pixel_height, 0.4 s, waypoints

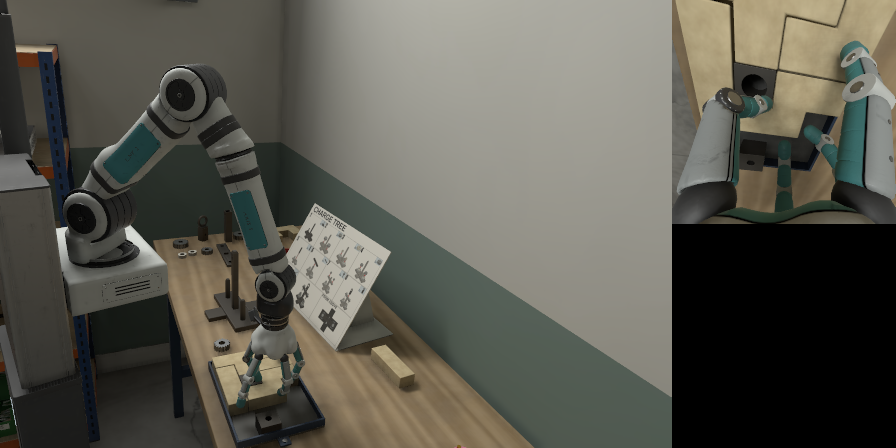R -93 746 951, 0 100 1, 95 1 -33, 55, tips 0 -35 146, 93 -30 143, 21 28 146, -21 30 146, -92 -30 144. Base. Camera 797, 2 35 93, 100 -7 0

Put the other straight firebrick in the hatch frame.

R273377060499500500510t500495500i518494488m503504500r498502500l481493487 B500500500
